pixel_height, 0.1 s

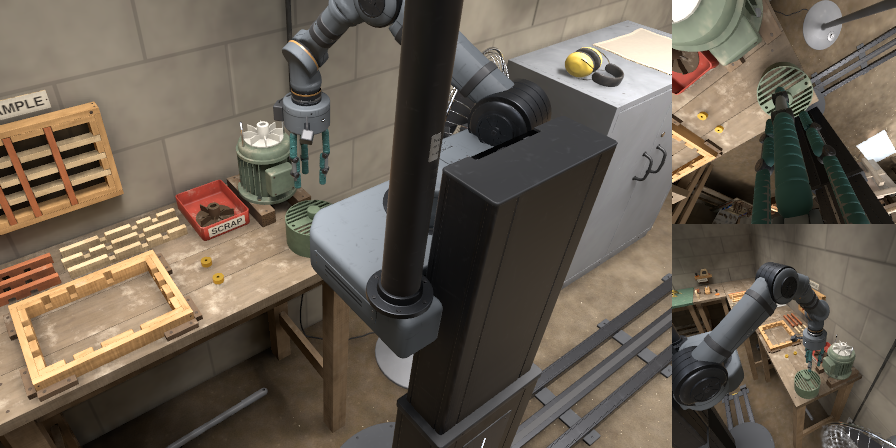R -58 733 1064, 0 100 1, 70 -1 71, 52. Base. Camera 915, 1 64 77, 100 -1 0

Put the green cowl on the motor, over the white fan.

R312191148499498500500
